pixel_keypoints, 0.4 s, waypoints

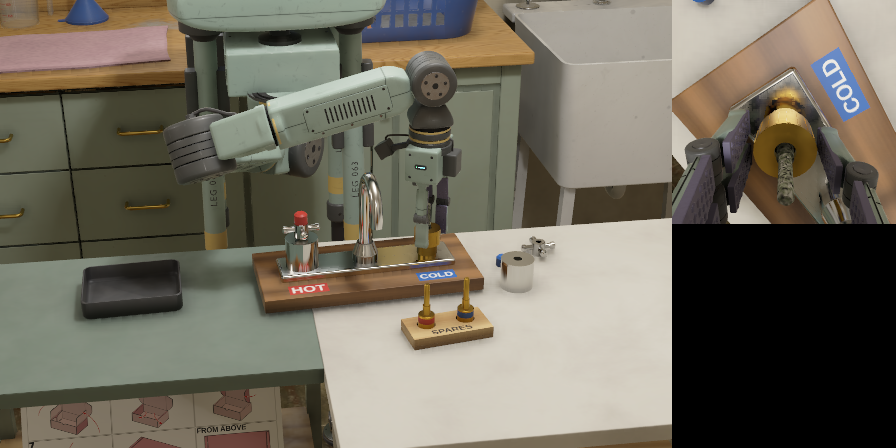R 144 7 1722, 2 90 43, -38 41 -83, 48. Camera 838, -2 -90 -44

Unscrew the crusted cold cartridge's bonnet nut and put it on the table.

R592400500608498492571513508
